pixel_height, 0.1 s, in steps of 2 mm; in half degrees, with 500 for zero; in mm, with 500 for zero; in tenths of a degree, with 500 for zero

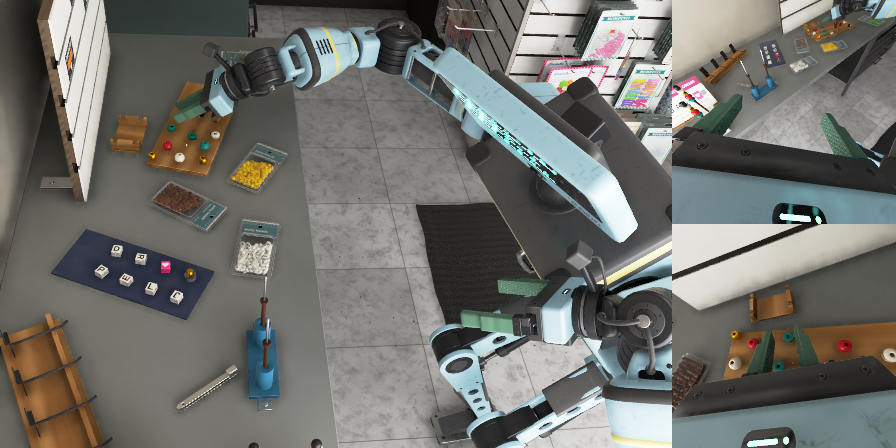R -219 969 1215, -82 58 -2, -1 1 100, 28. L 293 760 601, -76 50 43, 61 30 74, 110. Base. Camera 1832, 8 72 69, 99 -11 0

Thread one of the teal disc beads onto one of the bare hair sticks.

R177117422 L489301536 B500500500
